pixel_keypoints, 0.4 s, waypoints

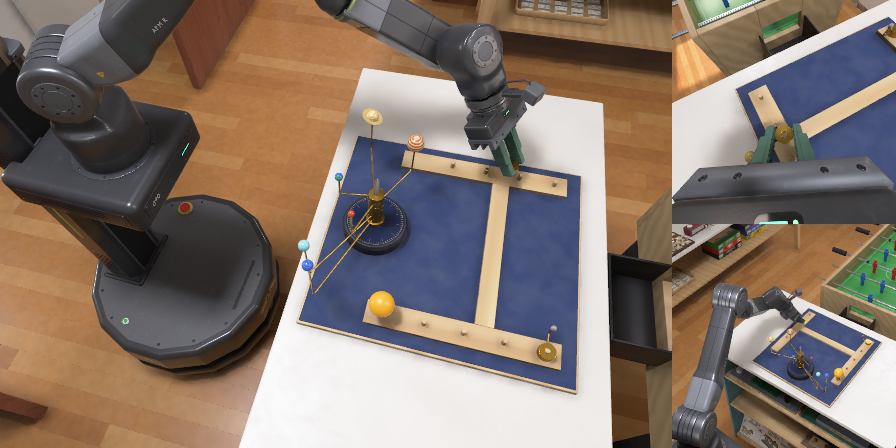R 314 -108 850, 48 72 51, -62 69 -38, 25. Camera 758, -4 -51 -86

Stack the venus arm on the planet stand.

R624280396649379392641387404
